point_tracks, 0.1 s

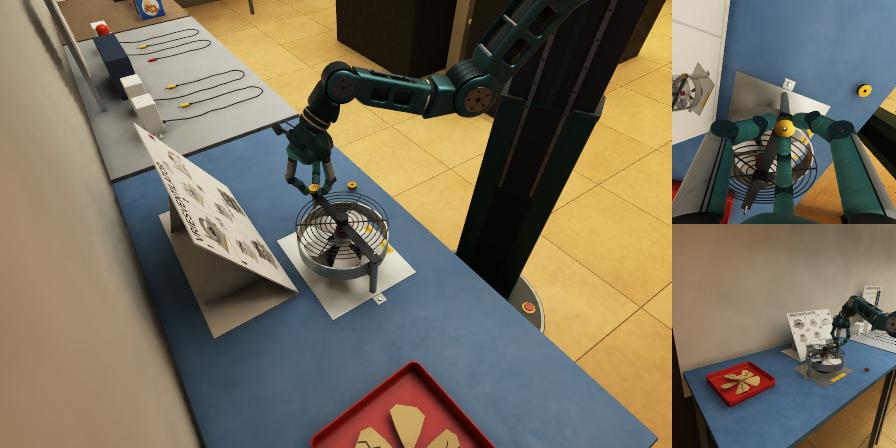R -49 -85 891, 4 69 72, 92 -31 25, 22, tips 0 -20 152, 17 10 153, -16 9 153. Base. Camera 717, -4 -69 -72
0: (308.7, 140.8, 0.805)
1: (304.5, 188.2, 0.886)
2: (321.8, 182.9, 0.896)
3: (0.000, -0.020, 0.152)
4: (0.017, 0.010, 0.153)
5: (-0.016, 0.009, 0.153)
base: (0.000, 0.000, 0.000)

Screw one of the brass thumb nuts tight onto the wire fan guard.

0: (308.9, 140.7, 0.805)
1: (306.8, 190.3, 0.881)
2: (320.2, 180.0, 0.903)
3: (0.000, -0.022, 0.152)
4: (0.018, 0.010, 0.152)
5: (-0.017, 0.010, 0.153)
